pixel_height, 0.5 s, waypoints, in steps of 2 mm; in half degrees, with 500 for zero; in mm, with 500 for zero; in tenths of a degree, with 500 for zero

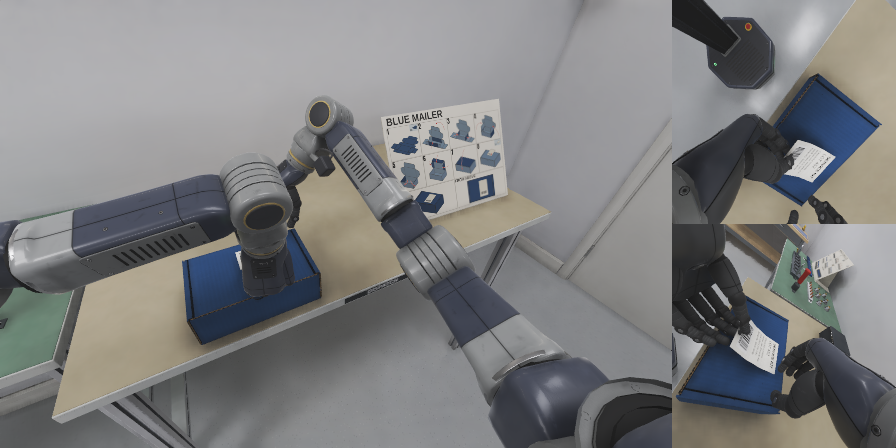R -119 373 466, 0 100 0, -98 0 -20, 30, tips 16 25 124, 21 69 125, 4 72 125, -12 73 122, -27 75 110. L -138 377 357, -20 57 79, -5 -81 58, 0, tips 17 -41 123, 21 -53 124, 6 -50 121, -12 -60 121, -27 -64 109. Base. Camera 1362, 0 63 78, 100 0 0

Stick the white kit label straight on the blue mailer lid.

R273228494500495500505t499496501i500503500m500500501r500500500l500500500 L260264489496500498500t502485494i499507497m499508495r500500500l500500500 B500500500
